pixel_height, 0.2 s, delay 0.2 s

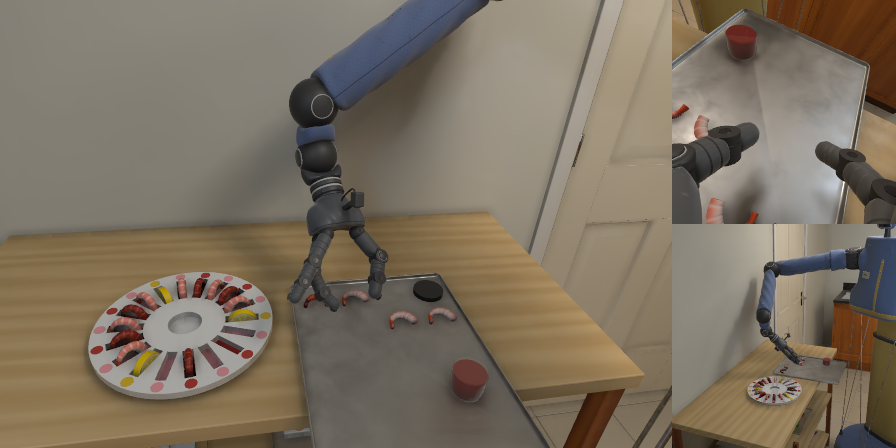R 53 481 615, 30 67 -68, -84 -15 -52, 96, tips 0 -35 176, 15 124 157, -15 43 178. Base. Camera 567, 2 49 87, 100 -3 0

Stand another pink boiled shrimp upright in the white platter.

R399298057471512487500t500499500i500502498m500500500 B500500500
